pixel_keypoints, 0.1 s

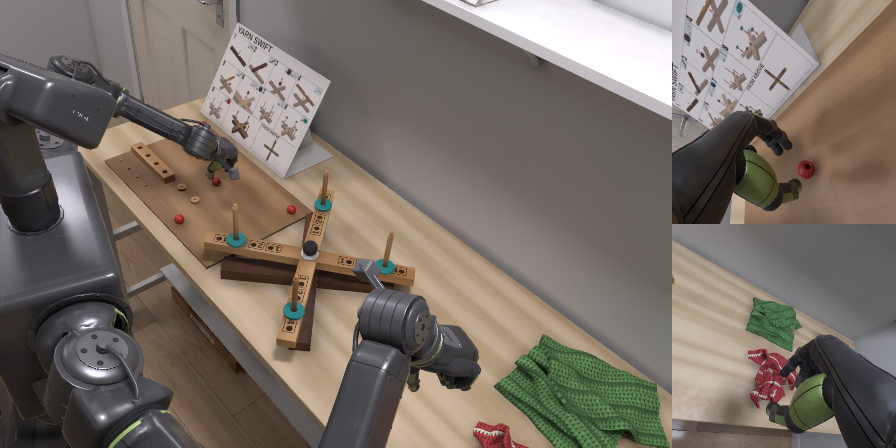R 135 219 824, -10 73 67, 90 -22 37, 22, tips 15 21 124, 15 73 125, 7 44 74, -9 40 66, -21 39 59. L -312 -140 1539, -37 48 80, -57 56 -60, 38, tips 14 -20 124, 23 -73 126, 7 -74 125, -10 -40 66, -22 -39 60. Base. Camera 1023, 9 -73 -67

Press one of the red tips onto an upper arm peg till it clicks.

R612650500581733501604721499t501500500i500500500m500500500r500500500l500500499 L386371502375424502388411498t500500500i500500499m500500500r500500500l500500500 B500500500
